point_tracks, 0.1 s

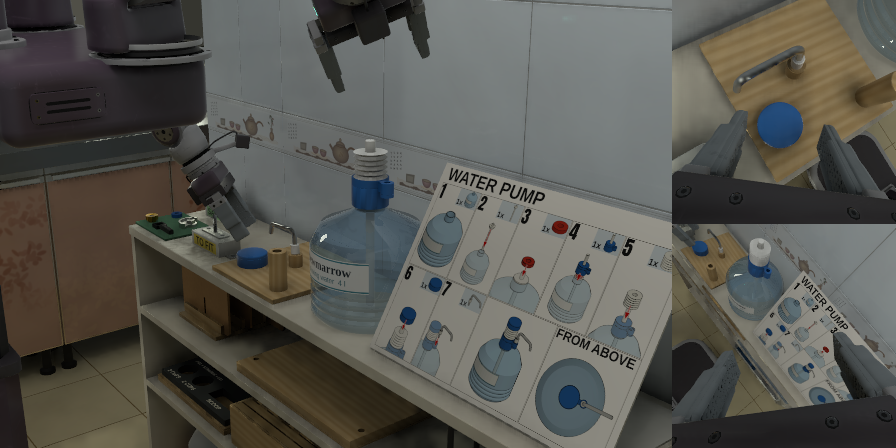R 48 -188 1003, 23 50 84, 93 -37 -4, 94. L -170 5 1612, 54 81 22, -6 29 -95, 71. Base. Camera 583, -1 -95 -31
0: (354.8, -16.5, 0.903)
1: (331.1, 78.1, 1.005)
2: (423.2, 40.4, 1.001)
10: (205.5, 171.8, 1.587)
11: (238.7, 232.9, 1.569)
12: (246.5, 218.4, 1.656)
base: (0.000, 0.000, 0.000)

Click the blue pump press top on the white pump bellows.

0: (354.7, -16.4, 0.903)
1: (331.0, 78.1, 1.005)
2: (423.1, 40.4, 1.001)
10: (207.0, 174.3, 1.588)
11: (240.2, 235.4, 1.570)
12: (247.8, 220.8, 1.657)
